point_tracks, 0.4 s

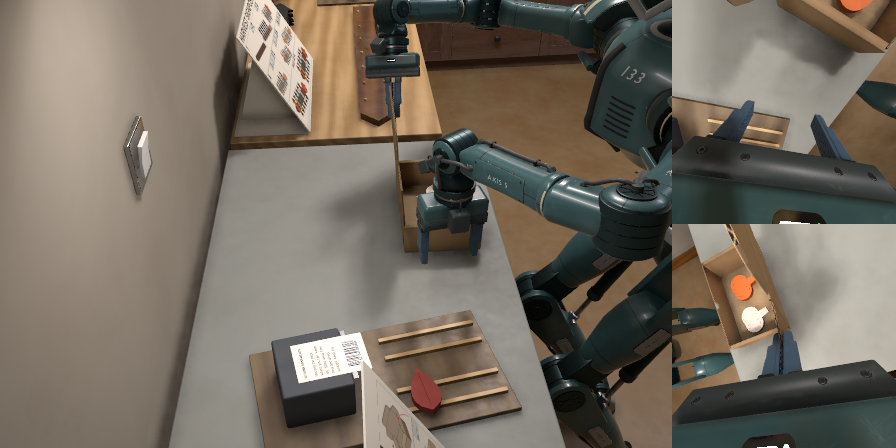R 123 -238 1510, 4 99 15, -98 1 19, 2. L 198 49 1248, 4 78 62, 98 -15 14, 80. Base. Camera 927, -5 -78 -62
0: (391.5, 53.6, 1.491)
1: (398.1, 111.1, 1.507)
2: (387.8, 111.5, 1.512)
10: (452.2, 195.7, 1.173)
11: (474.6, 246.1, 1.255)
12: (420.1, 255.2, 1.241)
base: (0.000, 0.000, 0.000)

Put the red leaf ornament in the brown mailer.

0: (391.4, 54.0, 1.492)
1: (397.4, 111.5, 1.508)
2: (388.0, 111.8, 1.512)
10: (444.2, 238.5, 1.106)
11: (467.0, 289.6, 1.186)
12: (412.8, 299.2, 1.173)
